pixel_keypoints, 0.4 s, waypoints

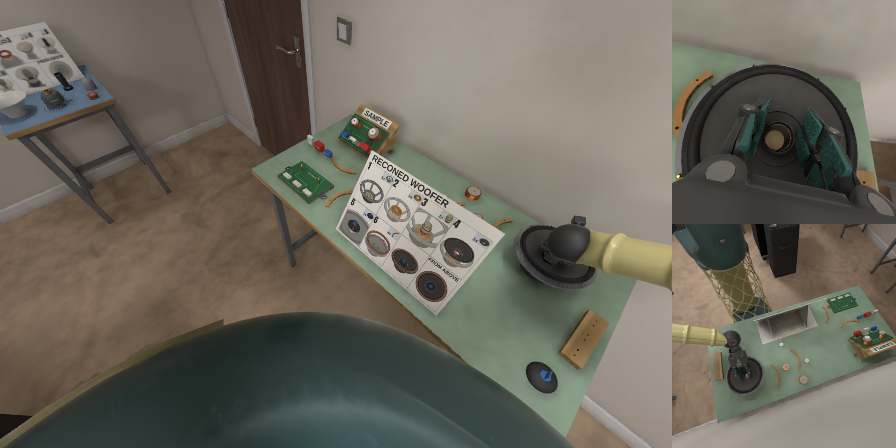R 650 77 818, 54 14 83, 58 64 -49, 44. Base. Camera 805, 0 -60 -80

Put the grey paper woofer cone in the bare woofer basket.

R723536510710530506727550512 B500500500
